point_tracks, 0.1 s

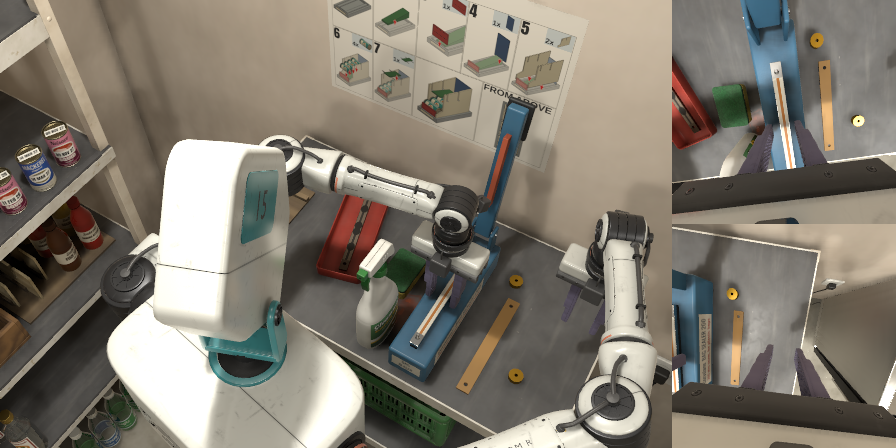R 436 170 1259, 4 60 80, 84 42 -36, 40. L 203 133 1344, 4 61 79, 83 42 -36, 40. Camera 1253, -4 -61 -79
0: (597.3, 282.5, 1.163)
1: (564.2, 310.9, 1.269)
2: (596.4, 326.5, 1.248)
10: (447.6, 257.1, 1.249)
11: (456.0, 300.4, 1.333)
12: (428.0, 286.1, 1.354)

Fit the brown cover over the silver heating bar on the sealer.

0: (590.0, 282.3, 1.167)
1: (557.7, 310.7, 1.274)
2: (589.7, 326.2, 1.252)
10: (434.9, 240.9, 1.245)
11: (444.2, 285.4, 1.329)
12: (416.3, 271.3, 1.351)
